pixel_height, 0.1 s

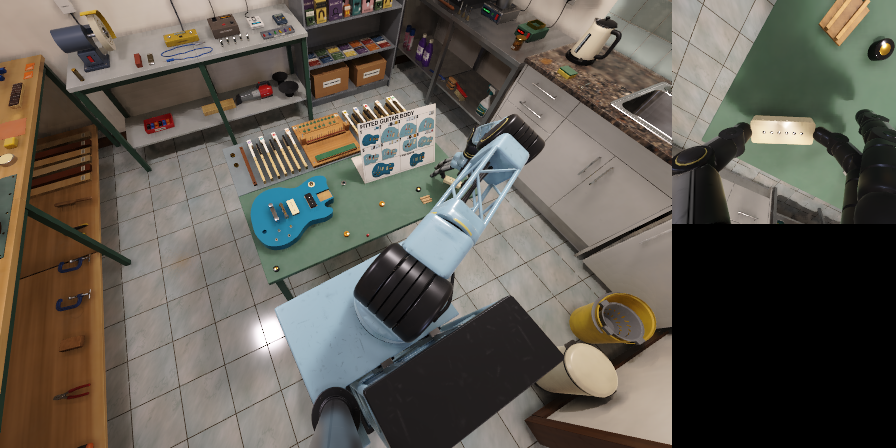R 593 1059 854, -2 100 1, -84 -2 54, 82, tips 0 -55 176, 30 101 174, 0 50 178, -30 101 173. Camera 1113, 0 87 49, 100 0 0

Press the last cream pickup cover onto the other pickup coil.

R449176085500504500485t500506500i500500500m500492499
